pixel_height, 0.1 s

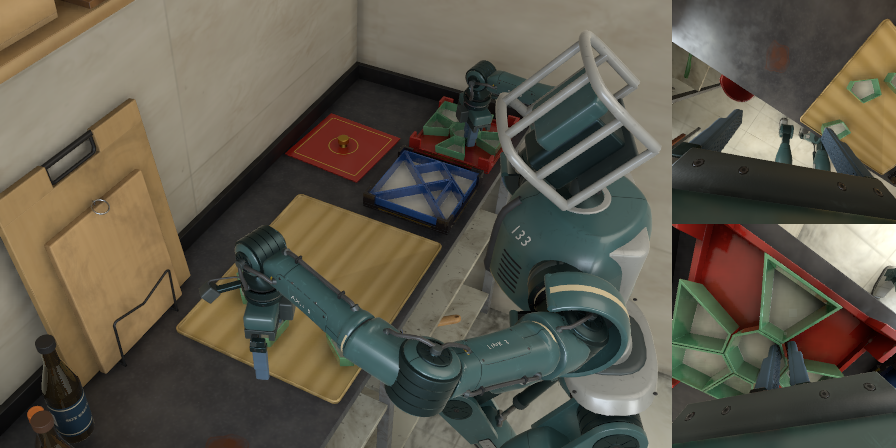R 351 1271 1766, -2 100 10, 27 10 -96, 13. L -112 1030 864, 0 100 0, 12 0 99, 110. Base. Camera 1301, 0 66 75, 100 0 0

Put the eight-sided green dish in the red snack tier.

R468138030500500500501
